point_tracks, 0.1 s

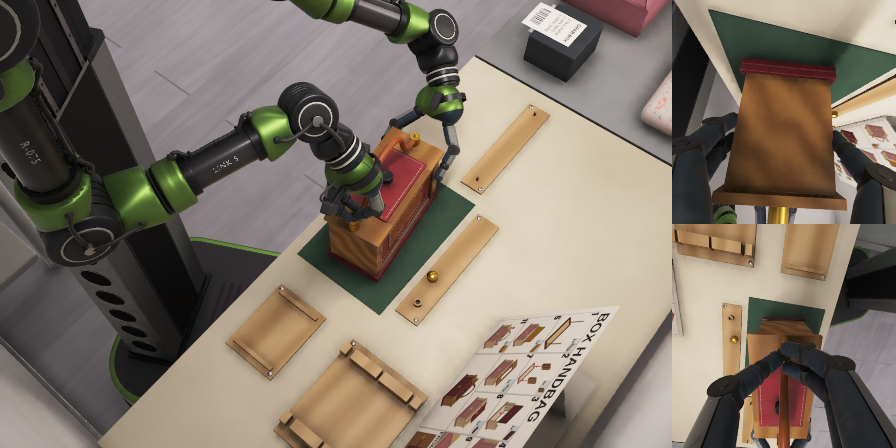R 30 -20 1237, 3 50 87, -90 -36 24, 0, tips 0 -9 145, 12 5 145, -12 5 144. L 146 -120 1415, -41 89 18, 84 45 -30, 94, tips 0 56 146, 12 -55 147, -12 -55 147. Base. Camera 2039, -4 -50 -86
0: (352.7, 169.8, 1.133)
1: (358.9, 213.0, 1.235)
2: (347.8, 208.7, 1.240)
3: (0.000, -0.009, 0.145)
4: (0.012, 0.005, 0.145)
5: (-0.012, 0.005, 0.144)
10: (440.5, 99.9, 1.393)
11: (439.5, 171.9, 1.397)
12: (386.4, 146.3, 1.432)
13: (0.000, 0.056, 0.146)
14: (0.012, -0.055, 0.147)
15: (-0.012, -0.055, 0.147)
base: (0.000, 0.000, 0.000)

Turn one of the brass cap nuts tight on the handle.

0: (352.5, 171.3, 1.135)
1: (356.8, 216.9, 1.234)
2: (351.2, 207.7, 1.243)
4: (0.012, 0.010, 0.147)
5: (-0.012, 0.007, 0.148)
10: (440.6, 100.1, 1.393)
11: (436.1, 170.3, 1.400)
12: (389.9, 148.0, 1.430)
13: (0.000, 0.046, 0.147)
14: (0.012, -0.046, 0.148)
15: (-0.012, -0.046, 0.148)
